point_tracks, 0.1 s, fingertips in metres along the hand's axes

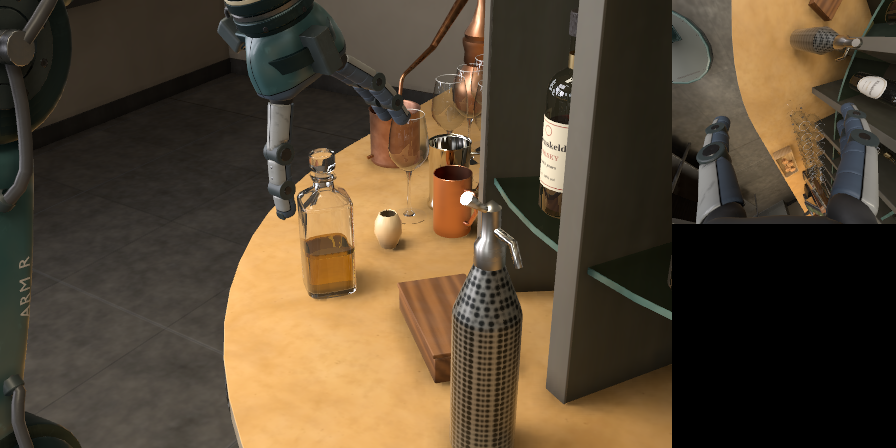R 3 -56 660, 35 73 58, 68 -63 38, 106, tips 0 -63 122, 10 62 123, -10 62 123. Camera 744, -5 -89 -46
0: (279.7, 21.0, 0.591)
1: (283.3, 201.6, 0.636)
2: (390.4, 107.5, 0.684)
3 thumb: (0.000, -0.063, 0.122)
4 index: (0.010, 0.062, 0.123)
5 middle: (-0.010, 0.062, 0.123)

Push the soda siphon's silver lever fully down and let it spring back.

0: (299.9, 52.8, 0.636)
1: (319.8, 213.1, 0.692)
2: (416.5, 111.9, 0.723)
